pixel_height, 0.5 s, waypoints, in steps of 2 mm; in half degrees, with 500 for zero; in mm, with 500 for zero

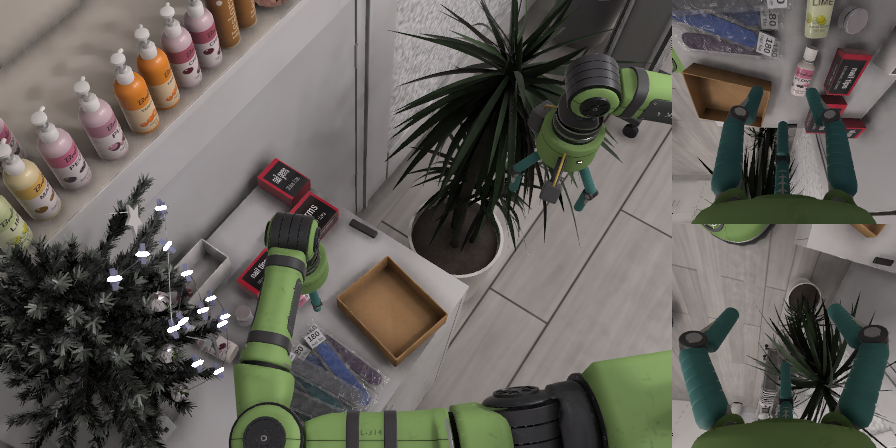R 307 932 591, 0 100 0, -99 0 -15, 102. L -75 1092 489, 3 99 10, -100 2 8, 56. Camera 1891, -2 87 49, 100 3 0

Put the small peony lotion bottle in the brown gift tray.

R549182479 L307274362508517499500
